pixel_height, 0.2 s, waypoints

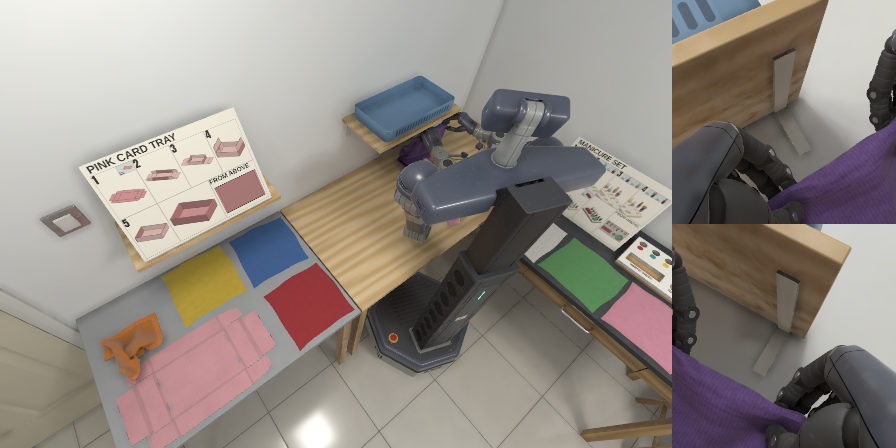R 537 1015 1304, -71 55 44, -42 -83 37, 5, tips 17 42 122, 21 61 125, 4 62 125, -12 57 122, -28 59 109. L 437 1013 1230, -16 55 82, 20 83 -52, 3, tips 17 -40 123, 21 -59 125, 4 -58 125, -13 -54 122, -28 -56 110. Base. Camera 1225, 2 81 58, 100 -2 0

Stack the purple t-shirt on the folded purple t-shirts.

R445127202494500493495t500509496i500493498m500497499r499500500l500500500 L426136204491500497497t500489496i500509497m501504498r500500500l500500500 B500500500
